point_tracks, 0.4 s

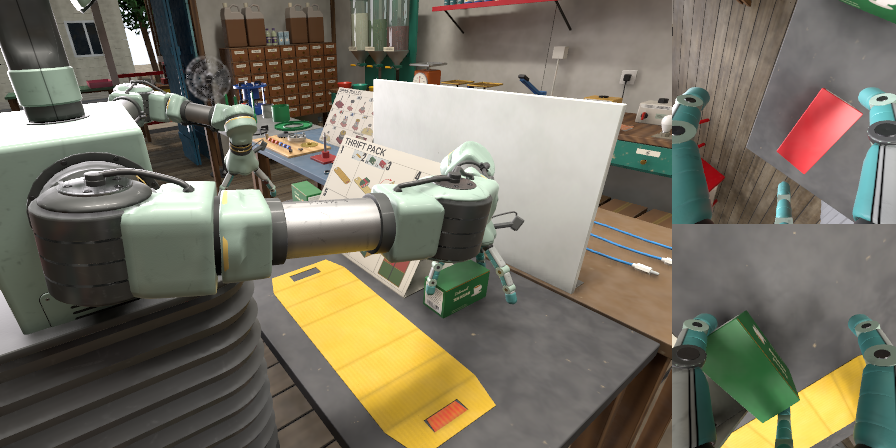R 276 121 777, 15 95 27, -48 31 -82, 142, tips 0 -86 144, 73 42 145, -75 43 144. L -280 -105 1166, -14 66 73, 99 16 4, 142, tips 0 92 140, 80 -46 141, -80 -46 141. Base. Camera 532, -4 -90 -44
0: (469.6, 226.4, 0.744)
1: (479.9, 266.7, 0.843)
2: (464.2, 302.4, 0.711)
3: (0.000, -0.086, 0.144)
4: (0.073, 0.042, 0.145)
5: (-0.075, 0.043, 0.144)
10: (240.3, 156.8, 1.078)
11: (268.7, 192.6, 1.169)
12: (215.1, 183.8, 1.163)
13: (0.000, 0.092, 0.140)
14: (0.080, -0.046, 0.141)
15: (-0.080, -0.046, 0.141)
base: (0.000, 0.000, 0.000)

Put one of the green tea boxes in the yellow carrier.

0: (469.4, 226.6, 0.744)
1: (477.7, 271.5, 0.823)
2: (466.8, 296.3, 0.731)
3: (0.000, -0.066, 0.150)
4: (0.039, 0.023, 0.151)
5: (-0.047, 0.026, 0.152)
10: (240.4, 156.8, 1.078)
11: (268.7, 192.6, 1.170)
12: (215.1, 183.8, 1.163)
15: (-0.079, -0.046, 0.141)
